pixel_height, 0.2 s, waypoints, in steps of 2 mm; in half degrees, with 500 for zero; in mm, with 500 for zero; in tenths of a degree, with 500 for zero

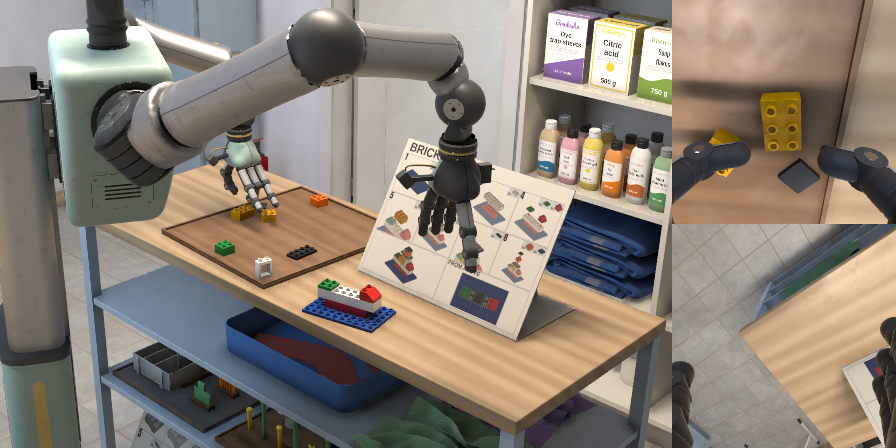R 191 691 1535, 0 100 0, -28 0 96, 126, tips 0 -75 145, 23 74 147, 0 74 147, -23 74 147. L -217 917 2292, 1 100 0, -65 0 76, 42, tips 0 31 129, 23 -101 130, 0 -29 130, -23 -101 131. Base. Camera 1835, 0 39 92, 100 -1 0

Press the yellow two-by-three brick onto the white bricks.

R452242572500500500500 L241197459500500500501t500499500i500499499m500500500r500498498 B500500500
